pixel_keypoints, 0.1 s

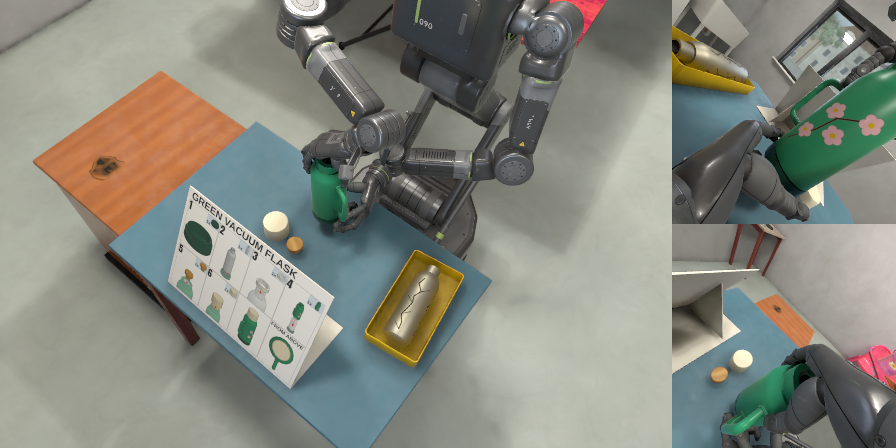R -20 -109 1178, -3 51 86, -87 -43 22, 73, tips 15 3 125, 21 89 126, 4 93 126, -13 90 122, -28 88 109. L -10 -43 1318, -96 24 -12, -26 -84 48, 96, tips 15 12 123, 23 -105 124, 6 -106 125, -10 -41 61, -22 -40 54. Base. Camera 1926, 2 -51 -86

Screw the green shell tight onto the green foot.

R492372499507432502474418494t502546492i499476498m500487499r502493500 L546456500494444501505501501t500501499i500500500m500500500r500500505l501501504
